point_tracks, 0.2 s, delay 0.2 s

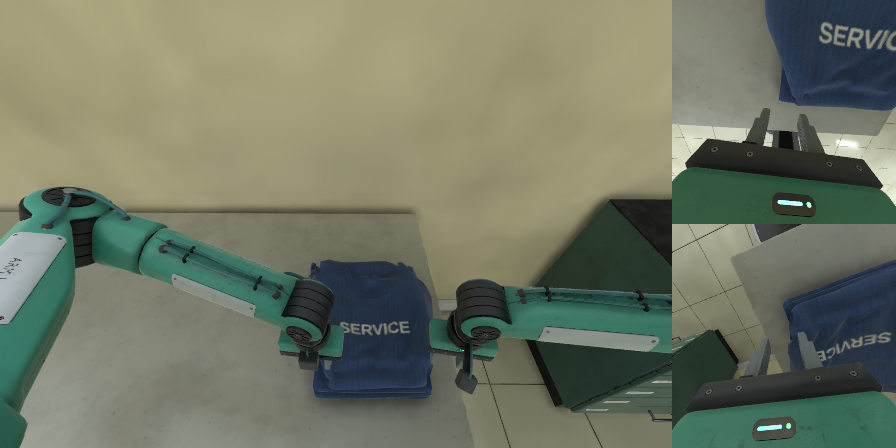R 227 277 613, 0 70 71, -99 -11 11, 41. L -42 278 608, 1 70 71, 99 8 -8, 41. Base. Head 0 46. Camera 1613, 0 -69 -72
0: (463.5, 332.7, 0.527)
1: (461.2, 360.7, 0.609)
2: (430.5, 355.9, 0.616)
10: (310.3, 334.0, 0.523)
11: (329.1, 361.6, 0.606)
12: (299.3, 358.2, 0.611)
base: (0.000, 0.000, 0.000)
head: (-0.002, 0.799)

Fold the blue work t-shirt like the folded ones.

0: (443.5, 339.0, 0.550)
1: (442.7, 362.5, 0.636)
2: (415.4, 362.6, 0.636)
10: (328.4, 339.7, 0.546)
11: (343.6, 363.7, 0.632)
12: (316.1, 363.5, 0.632)
